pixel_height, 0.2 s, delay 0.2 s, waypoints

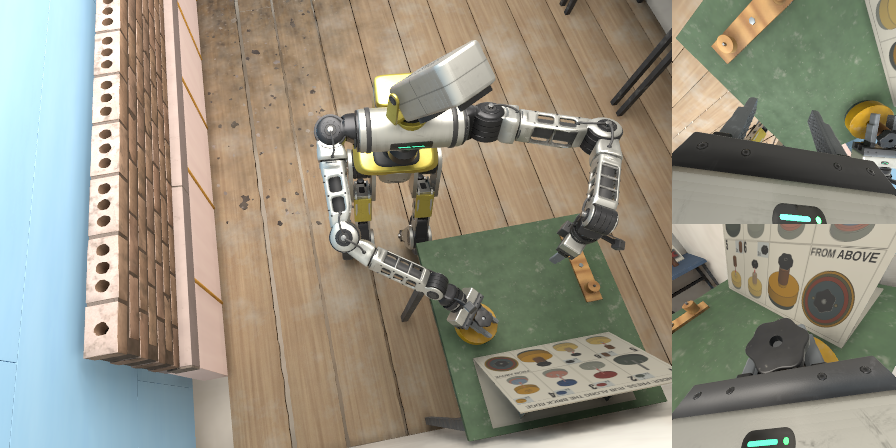R 402 1323 224, 78 41 -48, -52 0 -85, 36. L 591 1200 418, 0 100 1, -63 1 -78, 72. Base. Camera 1401, -3 92 38, 100 3 0

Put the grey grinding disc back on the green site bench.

R489326074500500500490 L561247202500500501500 B500500500
